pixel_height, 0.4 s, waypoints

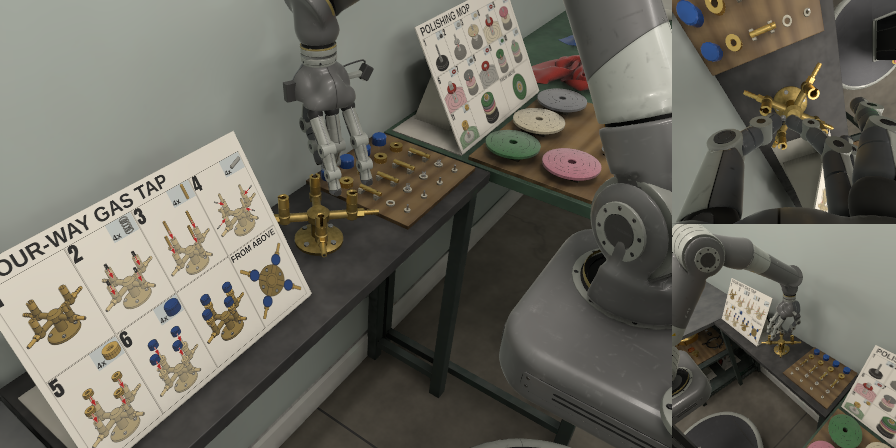R -23 568 936, 3 100 -6, 48 -7 -87, 4, tips 0 -15 175, 30 95 176, 0 13 178, -30 95 176. Base. Camera 727, 0 61 79, 100 0 0

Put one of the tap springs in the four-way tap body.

R293167157500473500496t500505498i500500500m500492496r500500500 B500500500
